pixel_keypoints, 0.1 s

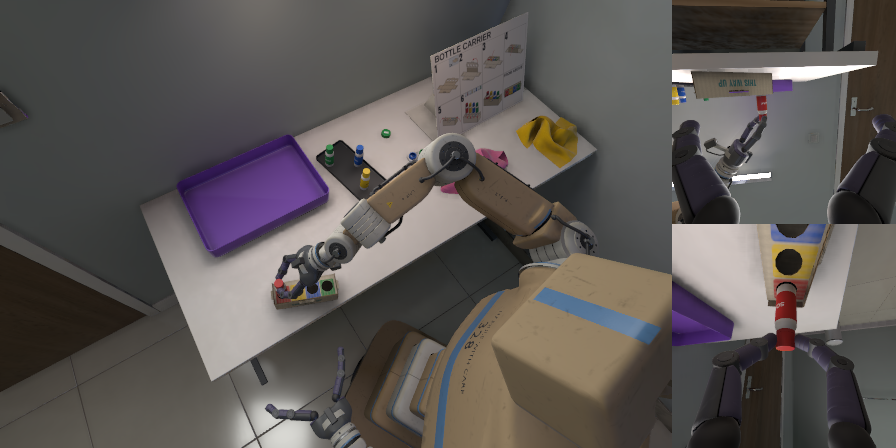R -136 144 860, -65 45 61, 19 87 -45, 16, tips 0 -15 146, 0 18 146. L -75 350 817, -58 -58 57, -80 53 -28, 126, tips 0 101 127, 0 -100 130. Base. Camera 963, 2 -45 -89

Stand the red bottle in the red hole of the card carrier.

R474562519445582513445595521t500512495i500480492 L497790500t500501500i500498499 B500500500
